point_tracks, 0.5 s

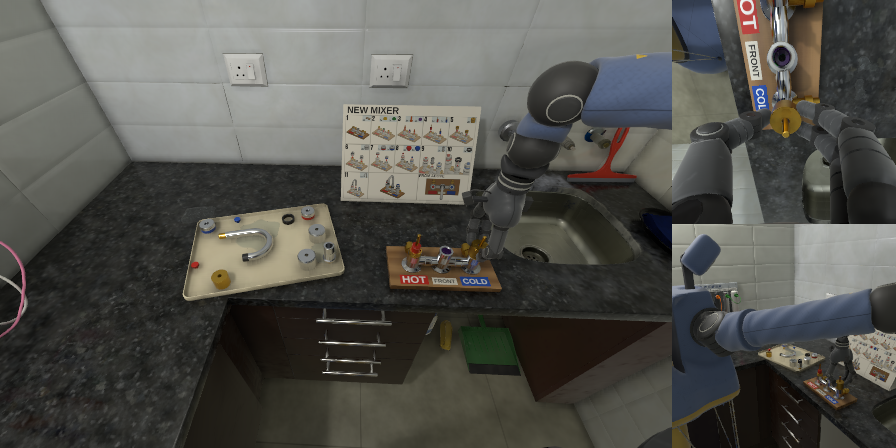R 346 53 689, 0 72 69, 17 -68 71, 30, tips 0 -27 176, 15 25 177, -15 26 178. Base. Head -6 44. Camera 619, 0 -72 -70
0: (499.4, 207.3, 0.606)
1: (481.5, 253.2, 0.671)
2: (477.6, 237.7, 0.707)
3: (0.000, -0.027, 0.176)
4: (0.015, 0.025, 0.177)
5: (-0.015, 0.026, 0.178)
base: (0.000, 0.000, 0.000)
head: (-0.102, 0.766)

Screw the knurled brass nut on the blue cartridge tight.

0: (499.1, 207.1, 0.606)
1: (484.1, 254.4, 0.669)
2: (475.0, 236.4, 0.710)
3: (0.000, -0.031, 0.177)
4: (0.015, 0.030, 0.178)
5: (-0.015, 0.031, 0.178)
head: (-0.100, 0.766)
